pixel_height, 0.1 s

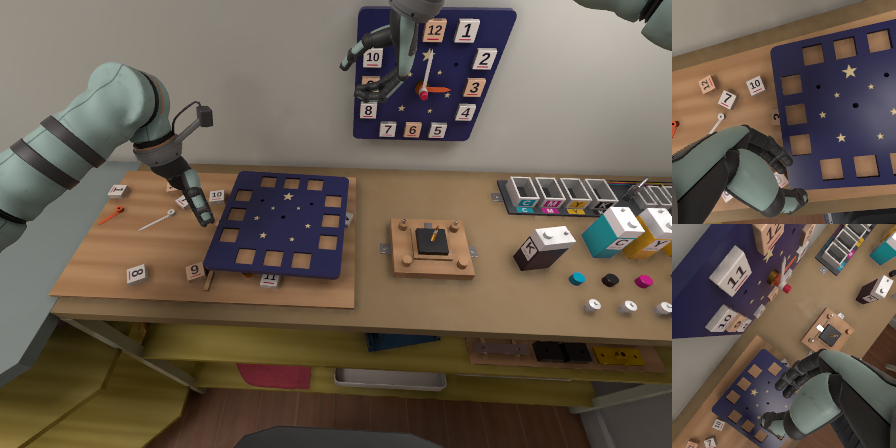R 26 240 455, -81 56 18, 54 83 -12, 28, tips 12 19 105, 17 59 106, 4 60 105. L -221 419 335, 43 64 -64, 35 -77 -53, 28, tips 13 -19 104, 18 -60 105, 4 -60 105. Base. Head 3 44. Camera 540, 0 79 61, 100 1 0

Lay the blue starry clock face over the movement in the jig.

R353103256501508503499t500501500i500500500m500500500 L201220116496497498501t500500500i500500500m499500500 B500500500 E500500
